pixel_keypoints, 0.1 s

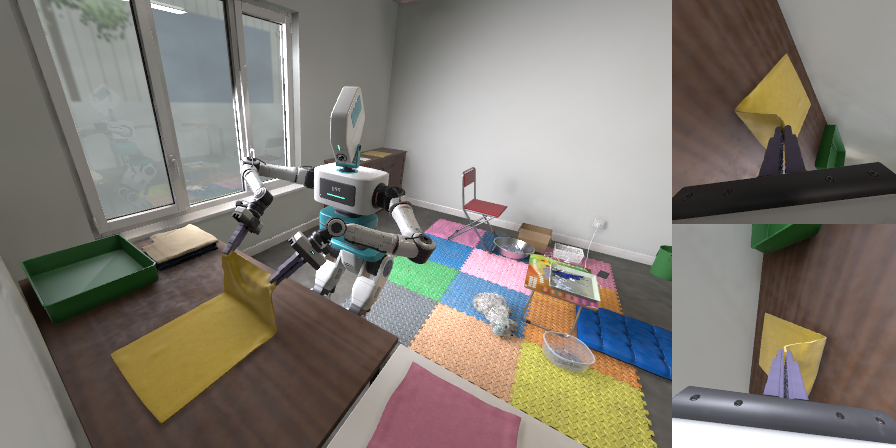R -401 105 1041, -41 83 -38, 32 52 79, 3. L -196 179 891, -75 66 -3, -56 -66 -50, 5. Base. Camera 1478, 3 -91 -41

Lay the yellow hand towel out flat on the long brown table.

R410508508392547512394549504 L466553509434586507442595512 B500500500
